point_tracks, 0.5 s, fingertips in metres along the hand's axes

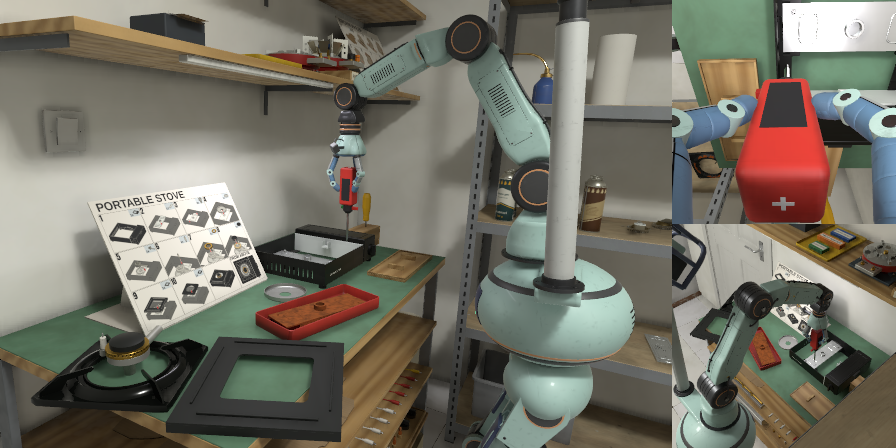R 38 -108 1319, -1 98 21, -52 -19 83, 41, tips 0 -29 145, 27 15 146, -23 14 145. Base. Camera 443, 4 -98 -22
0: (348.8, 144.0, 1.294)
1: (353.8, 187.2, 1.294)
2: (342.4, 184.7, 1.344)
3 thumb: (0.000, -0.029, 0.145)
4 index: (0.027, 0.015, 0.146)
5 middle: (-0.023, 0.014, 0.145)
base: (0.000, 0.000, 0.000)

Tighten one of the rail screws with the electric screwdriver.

0: (334.8, 157.2, 1.250)
1: (338.5, 201.5, 1.256)
2: (330.0, 199.1, 1.295)
3 thumb: (0.000, -0.001, 0.131)
4 index: (-0.010, -0.010, 0.119)
5 middle: (0.009, -0.003, 0.125)
